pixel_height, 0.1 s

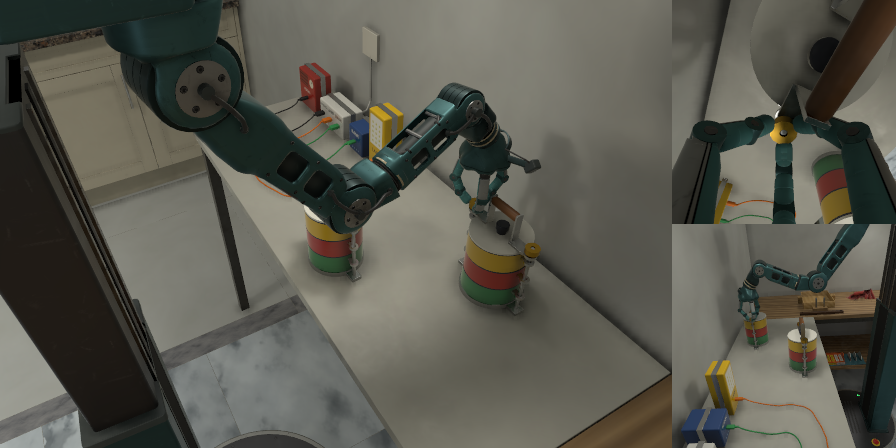R 258 681 835, 0 100 0, -92 0 -39, 22, tips 0 -19 151, 17 10 151, -16 9 151. Base. Camera 860, -2 66 75, 100 4 0

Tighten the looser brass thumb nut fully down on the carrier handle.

R475200180501503499485t500508496i488493494m511493494 B500500500
